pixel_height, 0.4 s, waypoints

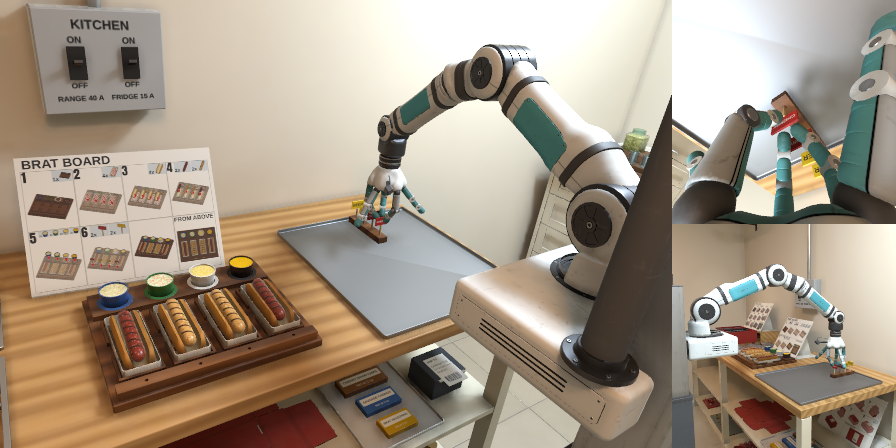R 185 604 1306, 1 100 0, -53 0 85, 17, tips 0 -16 147, 112 -37 129, 10 13 147, -10 14 147, -111 -36 131. Base. Camera 688, 4 44 90, 100 -9 0

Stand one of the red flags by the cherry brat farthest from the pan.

R381218074500500500501t500500501i500500500m500500500r501499500l499499499 B500500500
